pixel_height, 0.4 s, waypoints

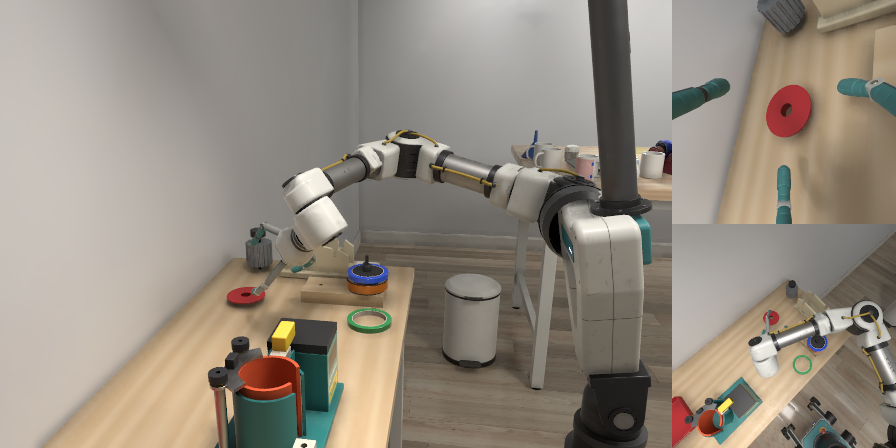R -163 487 1219, -45 57 68, 49 80 -34, 117, tips 0 -66 200, 56 32 200, -56 32 200. Base. Camera 596, 0 30 95, 100 2 0

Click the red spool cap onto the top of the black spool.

R246275076521535537501t500500500i500500500m500500500 B500500500
